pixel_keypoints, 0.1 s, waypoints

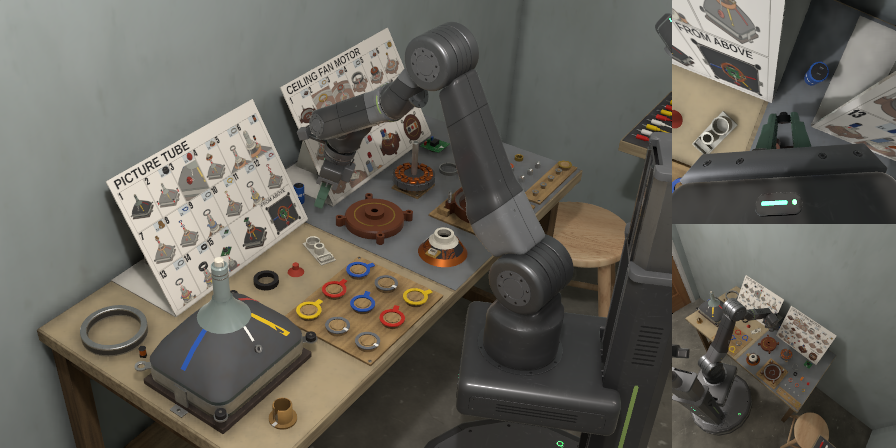R -34 -57 2066, -30 75 59, 19 -57 80, 19. Base. Camera 1198, 0 -81 -58

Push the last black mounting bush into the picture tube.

R495395498484467498486456496 B500500500
